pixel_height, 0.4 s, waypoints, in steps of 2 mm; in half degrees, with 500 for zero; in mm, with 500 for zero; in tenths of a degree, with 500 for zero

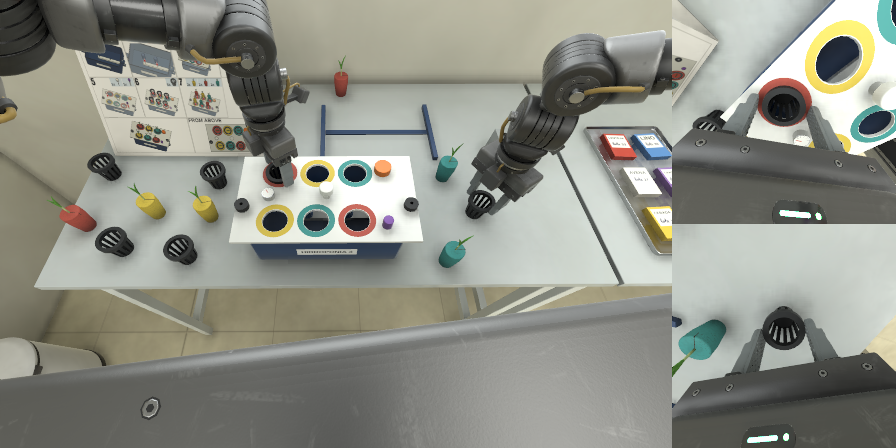R 320 538 364, 0 100 -1, 55 -1 -84, 54. L -120 488 406, 0 100 1, 58 0 -82, 66. Base. Camera 1444, 0 87 49, 100 0 0

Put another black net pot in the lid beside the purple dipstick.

R493178489500500500494 L252156505500500500509 B500500500
